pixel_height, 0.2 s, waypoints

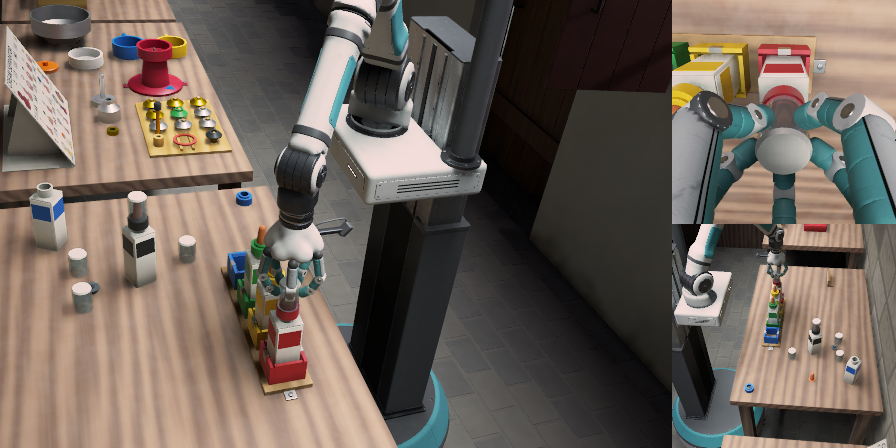R 11 866 1045, 0 100 0, -55 0 -84, 32, tips 0 -25 146, 24 -8 146, 14 19 146, -14 19 146, -23 -8 146. Base. Camera 1093, 6 56 82, 99 -11 0

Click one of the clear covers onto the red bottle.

R288291212500500500485t500516492i478507488m487481488r513480487l523509487 B500500500
